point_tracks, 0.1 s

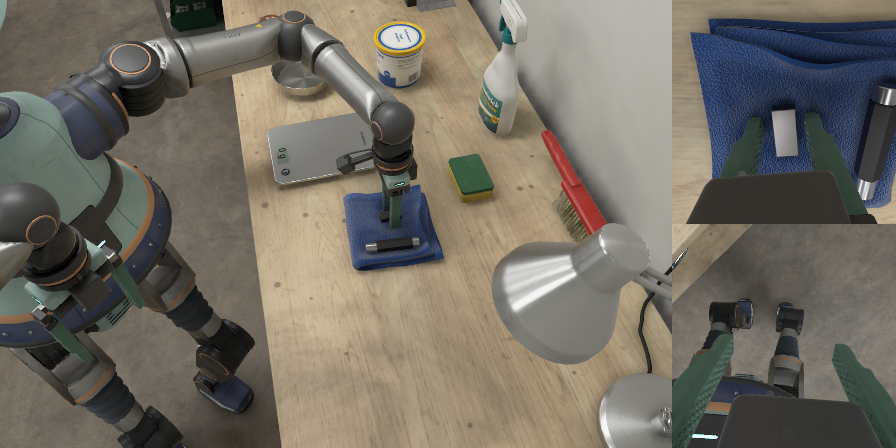R -291 131 746, 7 61 79, -56 68 -47, 80. L 104 -20 1093, 6 61 79, 24 76 -60, 33. Camera 889, -6 -61 -79
0: (68.8, 275.0, 0.650)
1: (136.9, 296.1, 0.769)
2: (79.0, 355.6, 0.722)
10: (391.1, 168.7, 0.998)
11: (394.4, 222.8, 1.077)
12: (386.0, 201.9, 1.109)

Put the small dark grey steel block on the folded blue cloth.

0: (68.9, 275.1, 0.651)
1: (137.0, 296.3, 0.769)
2: (79.0, 355.7, 0.722)
10: (390.8, 166.6, 0.994)
11: (394.2, 221.1, 1.073)
12: (385.8, 200.0, 1.105)
